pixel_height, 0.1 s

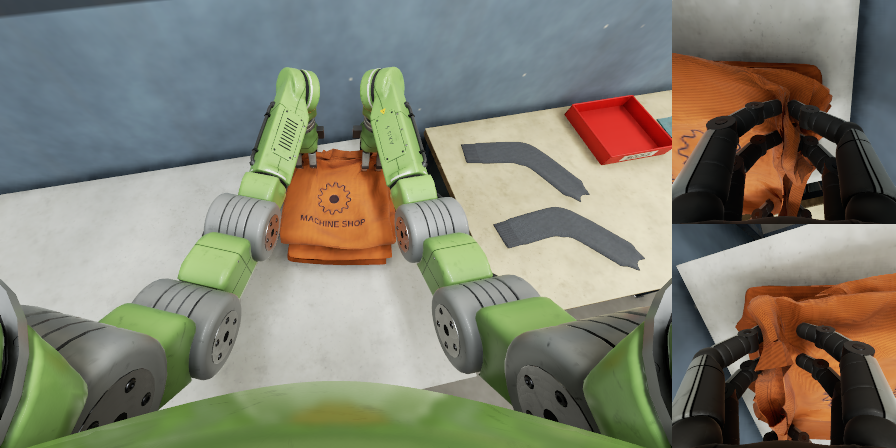R 93 685 547, 0 99 11, 1 11 -99, 25, tips 19 -20 147, 18 20 146, -18 20 147, -18 -20 147. L -78 685 545, 0 99 11, -1 -11 99, 2, tips 18 9 145, 18 -8 145, -18 -8 145, -18 9 145. Base. Head 0 63. Camera 810, 0 89 45, 100 0 0

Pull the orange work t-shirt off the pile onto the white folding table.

R369157125500500500499t500500500i500501500m500501500r500500500 L307158125500500500498t500487494i500519491m500519490r500481490 B500500500
